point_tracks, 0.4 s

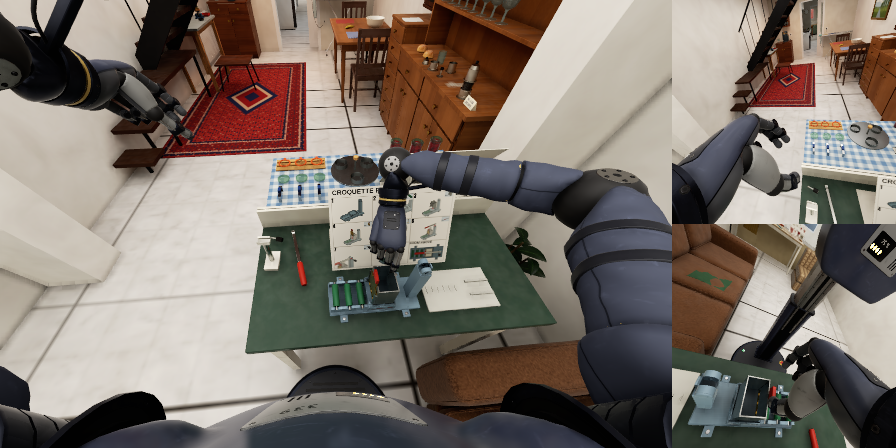R 141 82 553, 11 66 75, -21 75 -63, 31, tips 15 15 124, 15 79 126, 6 43 74, -10 40 66, -21 39 59. L -271 -177 387, 34 27 90, 54 73 -42, 46, tips 15 -16 124, 24 -77 125, 6 -77 125, -10 -40 66, -22 -39 60. Base. Head -1 52. Camera 1526, 0 -62 -78
0: (396.8, 224.4, 0.463)
1: (392.8, 247.7, 0.569)
2: (391.7, 265.1, 0.537)
3: (0.015, 0.015, 0.124)
4: (0.015, 0.079, 0.126)
5: (0.006, 0.043, 0.074)
6: (-0.010, 0.040, 0.066)
7: (-0.021, 0.039, 0.059)
10: (85.1, 55.4, 0.279)
11: (183.3, 131.5, 0.374)
12: (173.9, 110.8, 0.401)
13: (0.015, -0.016, 0.124)
14: (0.024, -0.077, 0.125)
15: (0.006, -0.077, 0.125)
16: (-0.010, -0.040, 0.066)
17: (-0.022, -0.039, 0.060)
base: (0.000, 0.000, 0.000)
head: (-0.018, 0.900)

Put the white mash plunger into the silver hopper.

0: (438.1, 197.8, 0.410)
1: (428.8, 232.2, 0.510)
2: (420.0, 247.4, 0.483)
5: (0.006, 0.043, 0.073)
7: (-0.022, 0.039, 0.059)
10: (172.5, 122.2, 0.380)
11: (216.8, 180.0, 0.469)
12: (213.8, 161.7, 0.499)
13: (0.015, -0.018, 0.124)
14: (0.024, -0.075, 0.125)
15: (0.006, -0.075, 0.125)
16: (-0.010, -0.041, 0.066)
17: (-0.021, -0.039, 0.059)
